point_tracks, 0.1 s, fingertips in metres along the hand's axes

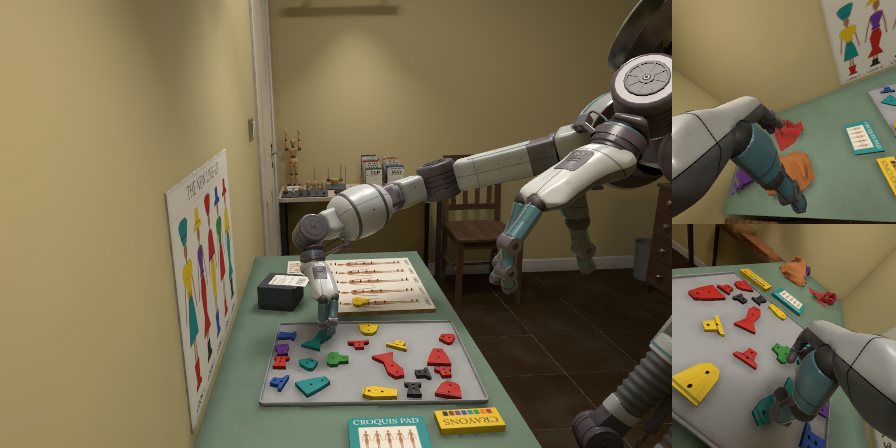R -21 264 1285, 4 97 23, 16 22 -96, 31, tips 24 22 135, 24 94 137, 9 54 93. L 282 59 680, 0 97 25, 93 -9 35, 119, tips 22 14 152, 30 -130 154, 6 -130 154. Base. Camera 645, -2 -96 -26
0: (324.7, 282.4, 1.257)
1: (325.2, 322.9, 1.310)
2: (328.2, 331.5, 1.261)
3 thumb: (0.024, 0.022, 0.135)
4 index: (0.024, 0.094, 0.137)
5 middle: (0.009, 0.054, 0.093)
10: (555.2, 178.1, 0.650)
11: (584.7, 260.9, 0.704)
12: (502.8, 273.2, 0.656)
13 thumb: (0.022, 0.014, 0.152)
14 index: (0.030, -0.130, 0.154)
15 middle: (0.006, -0.130, 0.154)
base: (0.000, 0.000, 0.000)

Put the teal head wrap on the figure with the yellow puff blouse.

0: (313.9, 291.2, 1.206)
1: (314.2, 333.0, 1.259)
2: (317.6, 342.3, 1.210)
4 index: (0.024, 0.094, 0.136)
10: (555.4, 178.2, 0.649)
11: (584.8, 260.9, 0.704)
12: (502.9, 273.2, 0.656)
